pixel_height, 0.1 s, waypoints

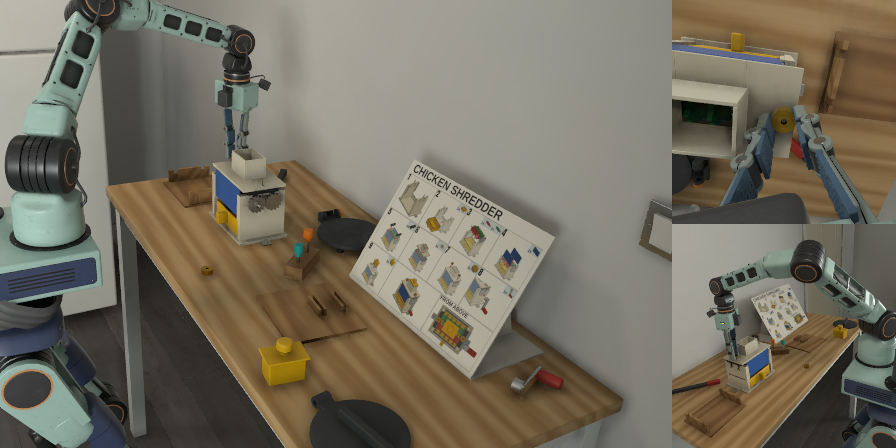R -211 656 1773, -1 100 0, -80 -1 60, 24. Base. Camera 827, 3 43 90, 100 -7 0

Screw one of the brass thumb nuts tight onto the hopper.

R236150174500518498476 B500500500
